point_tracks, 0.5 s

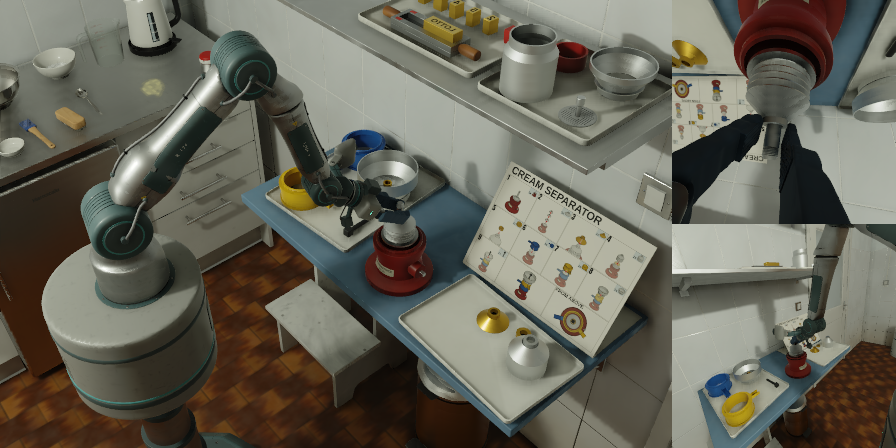R 154 -42 1886, 75 19 63, -35 -70 62, 28. Base. Camera 1449, -4 -74 -67
0: (361.7, 195.8, 1.811)
1: (401.1, 212.6, 1.872)
2: (393.4, 199.3, 1.901)
base: (0.000, 0.000, 0.000)

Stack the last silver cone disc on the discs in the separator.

0: (361.3, 195.9, 1.810)
1: (402.1, 215.0, 1.866)
2: (391.7, 197.0, 1.906)
